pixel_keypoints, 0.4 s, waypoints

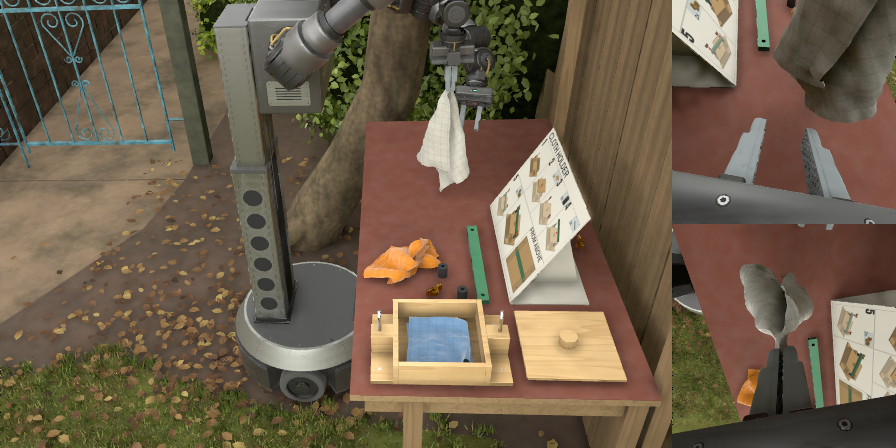R 310 -375 1811, 5 81 59, 100 -4 -3, 2. L 405 -298 2031, -20 96 -19, -95 -14 29, 34. Base. Camera 1968, -5 -80 -59

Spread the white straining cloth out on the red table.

R615230500609293500614293500 L630300500615354500636356500 B500500500
